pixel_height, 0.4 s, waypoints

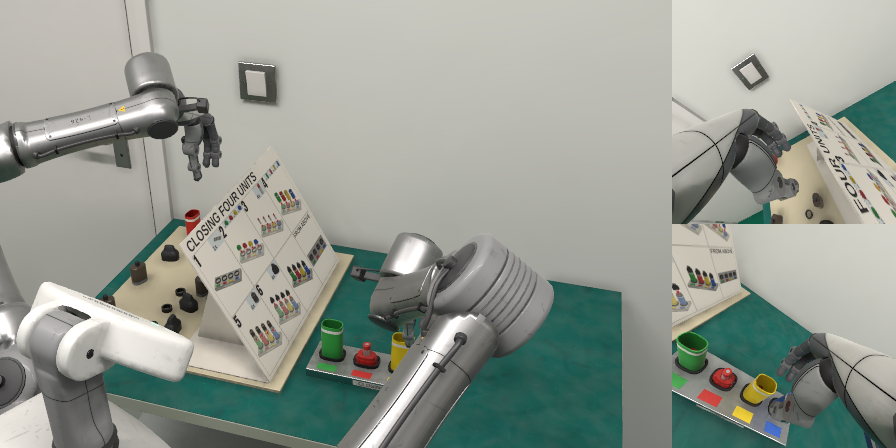R 135 840 1079, -1 100 -1, 36 2 93, 39, tips 14 23 134, 26 78 135, 6 79 136, -11 44 66. L -249 650 1333, 8 100 -3, -25 -1 -97, 42, tips 14 -22 134, 26 -80 135, 7 -80 135, -11 -43 71. Base. Camera 959, 0 50 86, 100 0 0

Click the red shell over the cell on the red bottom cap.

R447313189499510500499t500500500i499500500m500500500r500499504 L198163289501467495499t500500500m500500500r500500500 B500500500
